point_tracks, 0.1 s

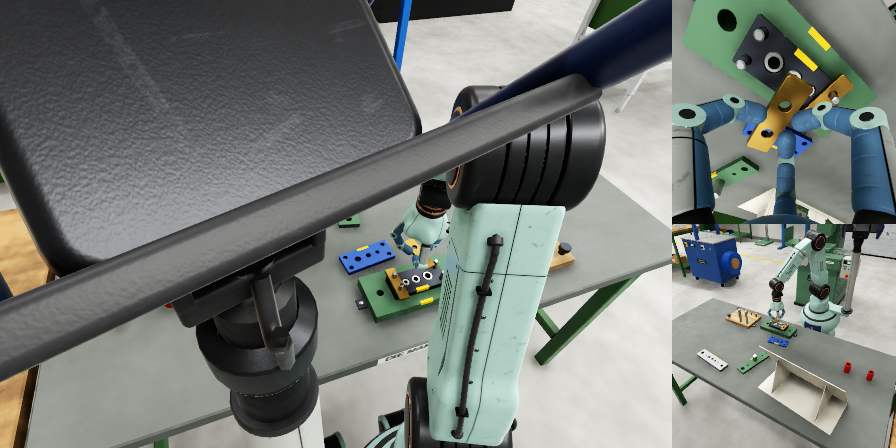R 177 71 843, -4 68 73, -88 32 -35, 22, tips 0 -26 133, 12 10 131, -12 10 131. Base. Camera 759, 3 -69 -73
0: (426.2, 217.8, 0.755)
1: (421.7, 251.5, 0.850)
2: (406.8, 258.1, 0.836)
3: (0.000, -0.026, 0.133)
4: (0.012, 0.010, 0.131)
5: (-0.012, 0.010, 0.131)
base: (0.000, 0.000, 0.000)

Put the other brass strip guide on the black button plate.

0: (445.8, 219.1, 0.754)
1: (437.5, 254.3, 0.846)
2: (427.3, 257.7, 0.839)
3: (0.000, -0.016, 0.129)
4: (0.007, 0.004, 0.126)
5: (-0.007, 0.004, 0.126)
